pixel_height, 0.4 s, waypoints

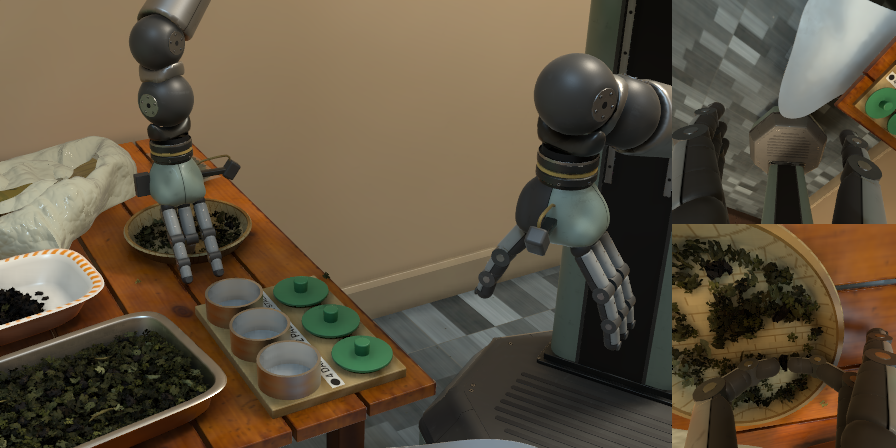R -226 720 1299, 4 100 -7, 43 -8 -90, 7, tips 0 -14 128, 23 93 137, 0 11 130, -23 94 136. L 227 561 900, 0 100 0, -85 0 53, 126, tips 0 76 145, 23 -74 147, 0 -74 147, -23 -74 147. Base. Camera 724, 0 46 89, 100 0 0

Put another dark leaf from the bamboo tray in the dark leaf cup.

R182249009500500500493t500502499i500497501m500497498r500495504 L550303163 B500500500
